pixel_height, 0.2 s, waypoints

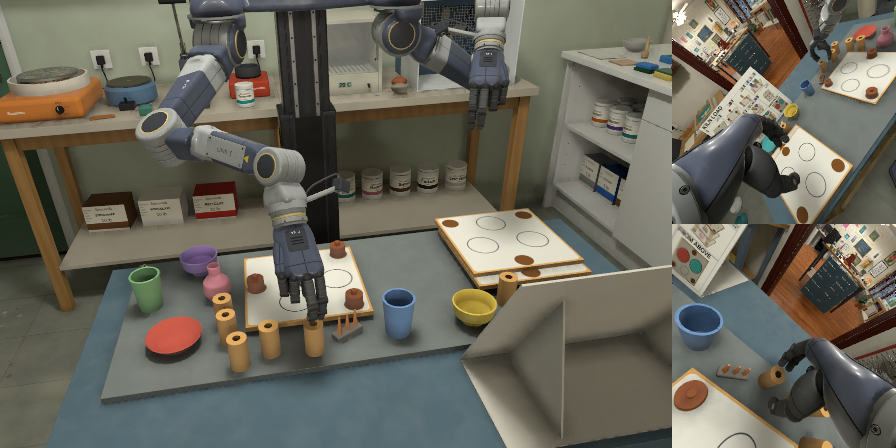R -62 547 718, 0 100 1, 28 1 -96, 49, tips 15 15 124, 24 79 126, 7 79 125, -10 40 66, -21 39 59. L 285 348 1077, 0 100 1, 21 -1 98, 49, tips 15 -15 124, 23 -79 125, 7 -79 125, -10 -40 66, -22 -39 59. Base. Camera 649, -2 48 88, 100 3 0

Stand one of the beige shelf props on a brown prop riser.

R312309098499494500500t500500500i500500500m500500500r500500500l500500500 L475118301500500500501t500500500i500500500m500500500r500500500l500501499 B500500500
